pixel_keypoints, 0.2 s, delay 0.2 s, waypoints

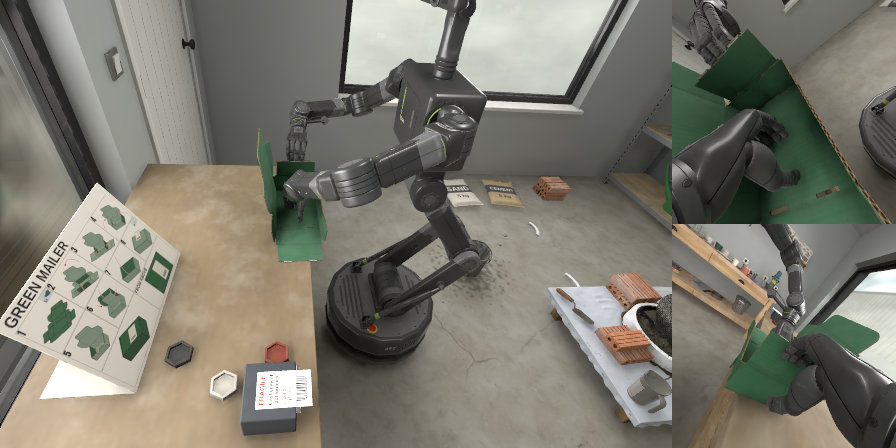R -135 -234 1335, -6 98 18, 7 19 -98, 62, tips 15 8 124, 21 84 125, 4 87 125, -13 86 121, -27 88 109. L -133 -41 1257, -9 75 66, 18 66 -72, 53, tips 15 -12 124, 21 -80 125, 4 -80 125, -12 -81 122, -27 -83 109. Base. Camera 1624, 9 -75 -66

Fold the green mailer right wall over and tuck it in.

R461378477460422493461429487t500500500i500502500m501499500l500501500 L464444503464496501461474507t501501501i500499500m499499500r500500500l499500500 B500499500
